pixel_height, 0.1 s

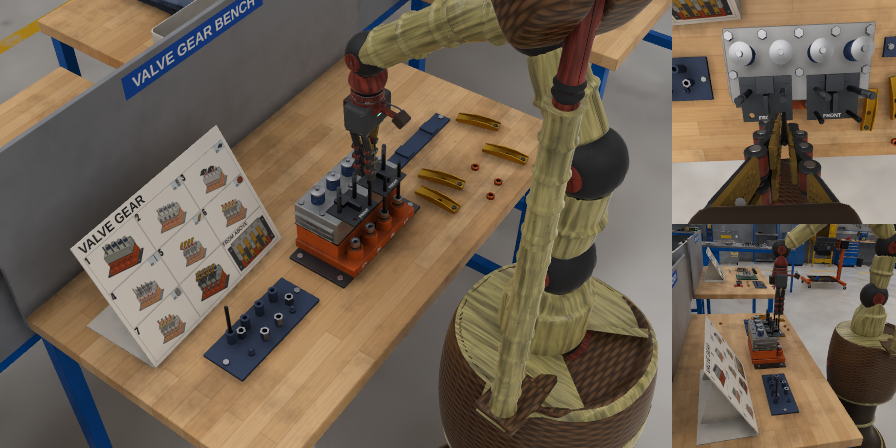R 38 1205 1312, 1 100 0, 59 0 81, 6. Base. Camera 1451, -2 72 69, 100 2 0

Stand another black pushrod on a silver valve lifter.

R367172232500500500494 B500500500
